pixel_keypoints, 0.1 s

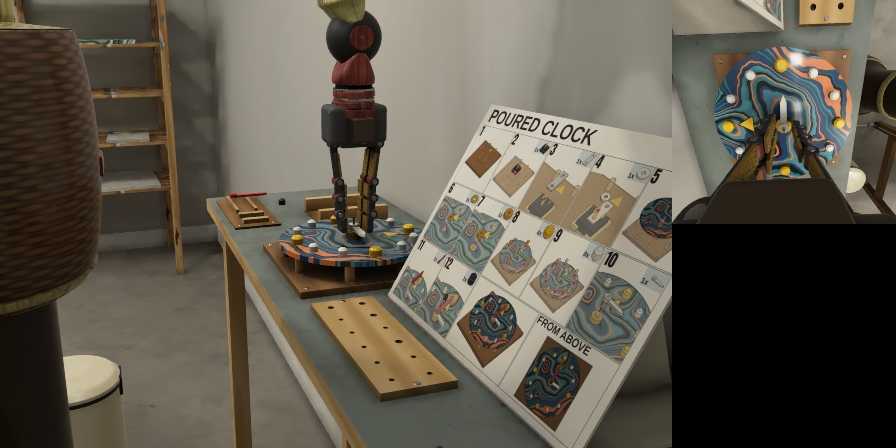R 28 -9 1114, 1 96 27, -95 9 -31, 24. Base. Camera 369, -1 -96 -27

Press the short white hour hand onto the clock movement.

R517374499525485497508488501 B500500500
